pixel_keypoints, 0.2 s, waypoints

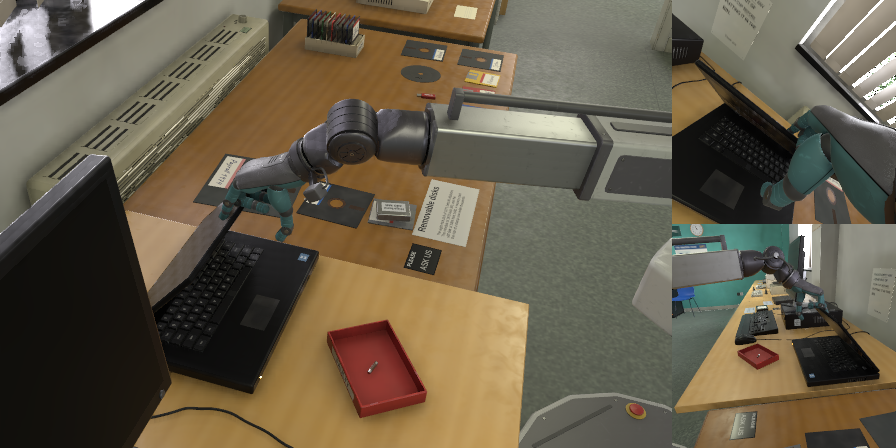R -127 0 1023, -20 76 62, -94 -32 10, 49, tips 15 3 122, 15 96 121, 6 36 87, -9 32 78, -18 32 70. Camera 813, 6 -80 -60

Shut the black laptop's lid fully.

R440427509452530507412511508t500500500i500496501m500500501r500500500l500500501
